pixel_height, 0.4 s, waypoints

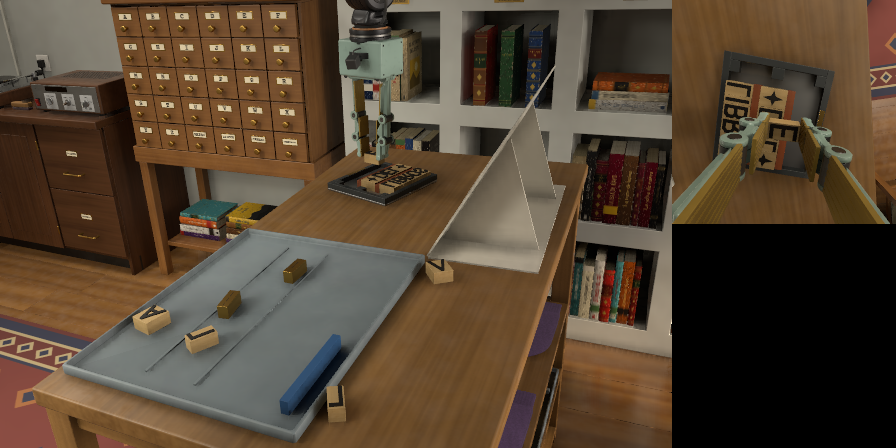R 58 441 1413, -2 100 -2, -75 0 66, 41. Camera 533, -2 41 91, 100 6 0

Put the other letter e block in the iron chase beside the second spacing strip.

R380141081503504498496
